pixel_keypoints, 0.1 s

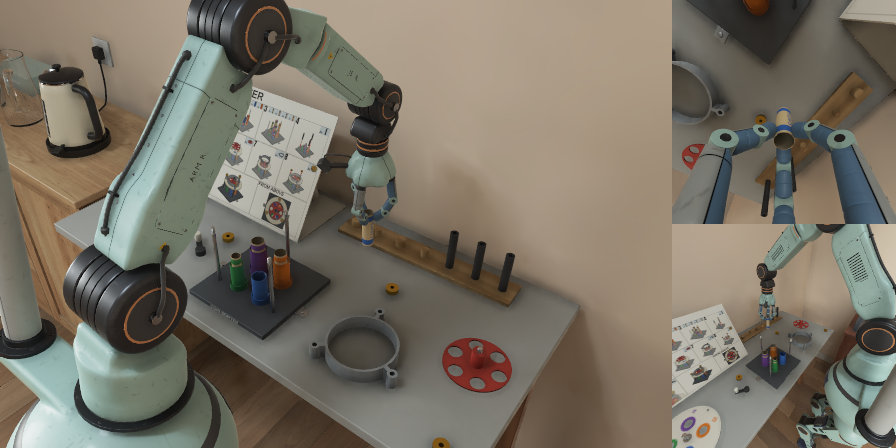R 66 -19 1183, -1 80 61, 51 -52 69, 18, tips 0 -18 146, 15 9 146, -13 7 146. Base. Camera 847, 1 -80 -59

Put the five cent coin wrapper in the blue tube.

R504410476500491482506483473t500510496i487493494m513493493
